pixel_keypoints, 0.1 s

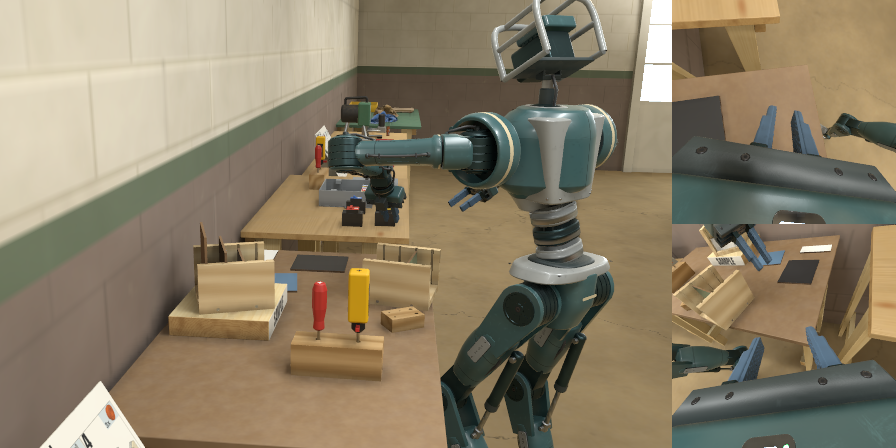R 390 -61 2219, -80 58 -17, -36 -24 90, 60. L 168 -20 2108, 24 67 71, 89 14 -43, 22. Base. Camera 680, 1 -97 -25

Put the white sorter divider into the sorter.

R649438500 L546447500560490500548487500 B547476478
